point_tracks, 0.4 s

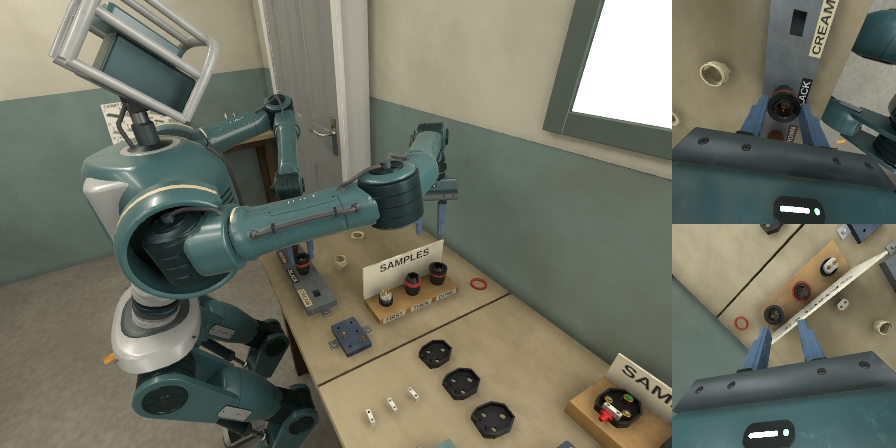R 220 12 759, 7 95 29, -99 4 9, 38. L -93 88 869, 8 85 52, -92 26 -29, 43. Base. Camera 598, -8 -85 -53
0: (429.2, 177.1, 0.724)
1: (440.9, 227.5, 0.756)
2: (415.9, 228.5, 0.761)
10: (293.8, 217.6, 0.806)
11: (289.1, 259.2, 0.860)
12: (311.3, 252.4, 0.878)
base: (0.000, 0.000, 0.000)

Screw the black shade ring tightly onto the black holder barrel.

10: (293.8, 217.4, 0.806)
11: (287.3, 259.7, 0.859)
12: (313.0, 251.7, 0.880)
